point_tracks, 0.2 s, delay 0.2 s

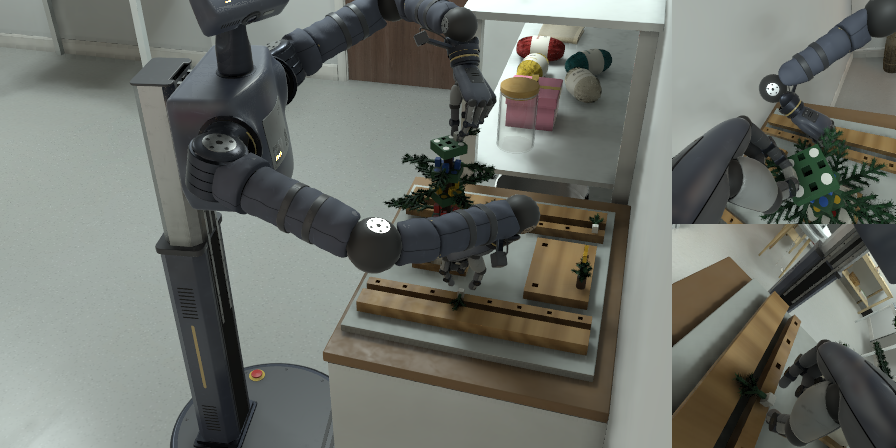R 257 120 1620, 10 74 67, -94 -15 31, 16, tips 15 25 124, 15 69 125, 6 43 74, -10 40 66, -21 39 59. L 253 -187 1630, -18 87 45, -45 -48 76, 2, tips 16 -35 124, 16 -58 126, 7 -45 62, -10 -43 56, -22 -42 50. Base. Camera 1100, -5 -83 -56
0: (461.1, 239.1, 1.540)
1: (469.4, 283.1, 1.615)
2: (452.2, 280.0, 1.626)
3: (0.015, 0.025, 0.124)
4: (0.015, 0.069, 0.125)
5: (0.006, 0.043, 0.074)
6: (-0.010, 0.040, 0.066)
7: (-0.021, 0.039, 0.059)
10: (472.8, 76.2, 1.576)
11: (454.8, 130.0, 1.638)
12: (460.8, 134.2, 1.621)
13: (0.016, -0.035, 0.124)
14: (0.016, -0.058, 0.126)
15: (0.007, -0.045, 0.062)
16: (-0.010, -0.043, 0.056)
17: (-0.022, -0.042, 0.050)
base: (0.000, 0.000, 0.000)

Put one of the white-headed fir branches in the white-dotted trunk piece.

0: (460.3, 245.4, 1.548)
1: (467.0, 288.6, 1.624)
2: (453.0, 286.1, 1.633)
3: (0.015, 0.030, 0.124)
4: (0.016, 0.062, 0.125)
6: (-0.010, 0.041, 0.065)
10: (472.7, 76.3, 1.576)
11: (454.6, 129.9, 1.639)
12: (460.9, 134.3, 1.621)
13: (0.015, -0.033, 0.124)
14: (0.016, -0.059, 0.126)
17: (-0.021, -0.041, 0.051)
